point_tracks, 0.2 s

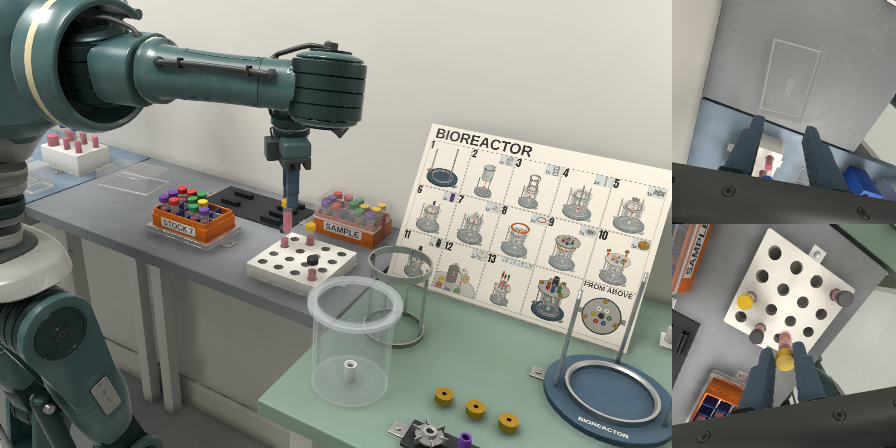R -82 -47 1058, -4 90 44, 26 44 -86, 19. L -497 -284 1372, -5 90 44, -35 40 -85, 40. Base. Camera 578, 5 -90 -44
0: (290.4, 132.5, 1.005)
1: (287.7, 192.4, 1.075)
2: (291.9, 201.1, 1.041)
10: (116.1, 48.5, 1.319)
11: (113.6, 104.2, 1.346)
12: (130.3, 98.4, 1.397)
base: (0.000, 0.000, 0.000)

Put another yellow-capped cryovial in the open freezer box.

0: (262.2, 124.9, 1.036)
1: (261.3, 183.9, 1.104)
2: (264.2, 191.3, 1.074)
10: (116.1, 48.6, 1.319)
11: (113.6, 104.2, 1.347)
12: (130.3, 98.5, 1.397)
